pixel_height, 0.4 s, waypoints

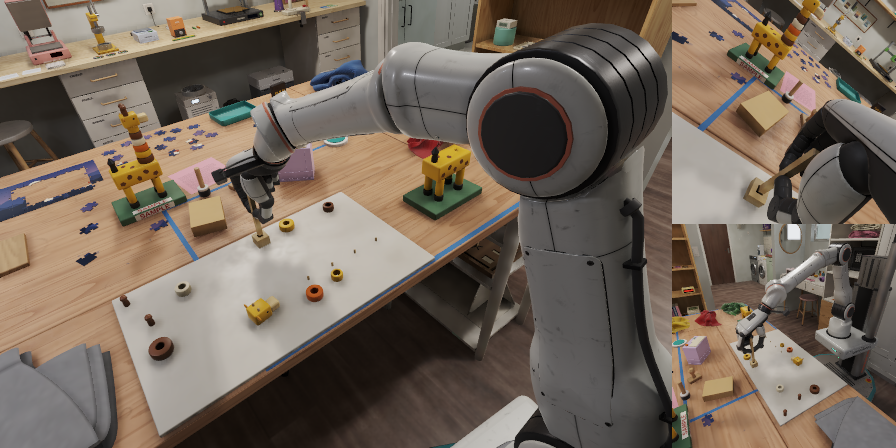R -208 501 672, -4 100 5, -60 -6 80, 0, tips 24 52 154, 26 78 157, 9 62 97, -14 57 86, -30 56 78. Base. Camera 586, -4 63 78, 100 7 0

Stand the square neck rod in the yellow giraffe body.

R280185141500500500501t501509497i501492496m500500493r500501495l499502495 B500500500
